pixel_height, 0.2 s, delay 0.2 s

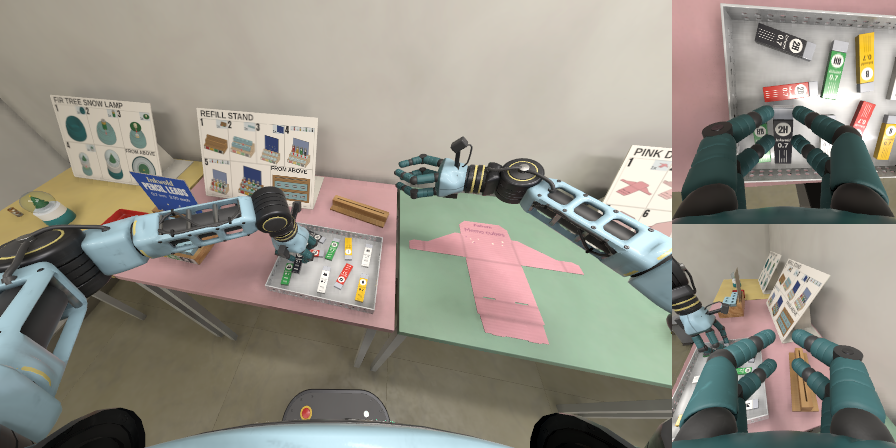R 162 335 442, -86 26 44, 44 -5 90, 16, tips 19 -16 131, 19 16 131, -19 16 132, -19 -16 131. L -99 518 340, 11 97 21, 98 -6 -21, 18, tips 19 16 131, 19 -18 131, -19 -18 131, -19 16 131. Base. Head 1 49. Camera 584, 0 76 65, 100 0 0

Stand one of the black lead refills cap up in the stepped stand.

R402174249500500500501t500499500i500501500m500500500r500500500 L286235100536490485485t500496499i500508498m500508498r500492498 B500500500
